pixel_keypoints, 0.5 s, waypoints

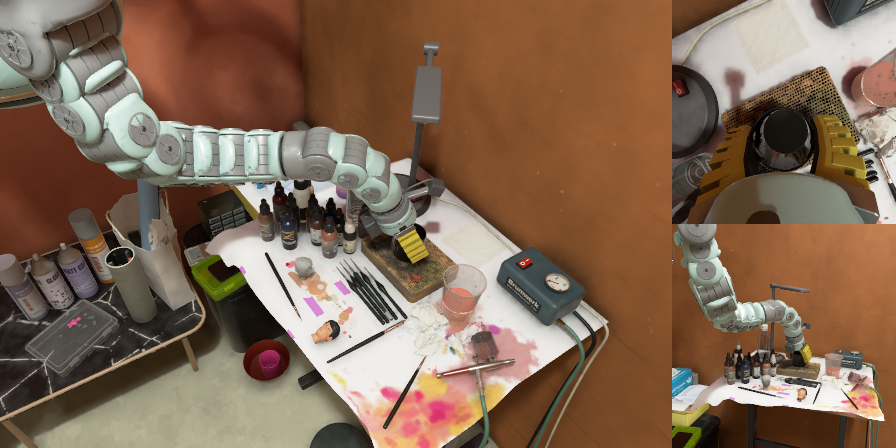R 137 28 916, 43 56 71, 29 66 -69, 54. Camera 1406, 0 -72 -69

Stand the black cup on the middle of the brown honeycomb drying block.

R549468505565507501579542508
